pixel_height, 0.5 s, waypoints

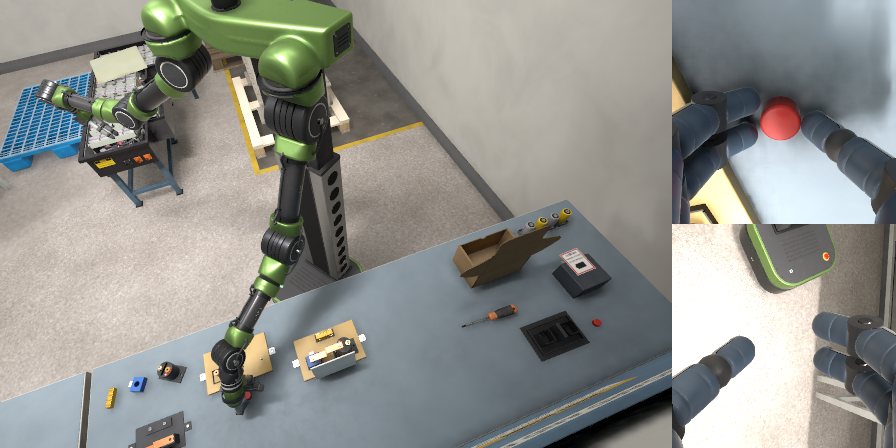R -1015 874 1139, 60 78 -16, 44 -49 -75, 33, tips 0 -26 145, 12 25 146, -12 25 146. L -377 1178 171, 0 100 0, -4 0 -100, 24, tips 0 19 146, 12 -22 147, -12 -23 148. Base. Camera 1196, -6 82 58, 100 7 0

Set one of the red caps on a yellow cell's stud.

R112133322500500500501t500500500i500500500m500500500 L246396015499500500491t500498499i500505500m500508499 B500500500
